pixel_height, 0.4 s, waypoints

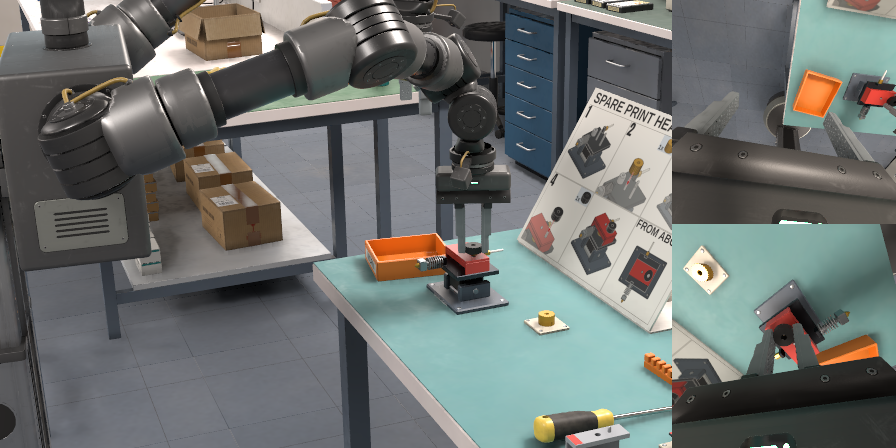R 184 614 1619, 0 100 0, -100 0 9, 24. L 117 452 1908, 0 100 0, 21 0 -98, 110. Camera 712, -2 33 94, 100 5 0

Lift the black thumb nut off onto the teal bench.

R472241101500388500476 L414099260
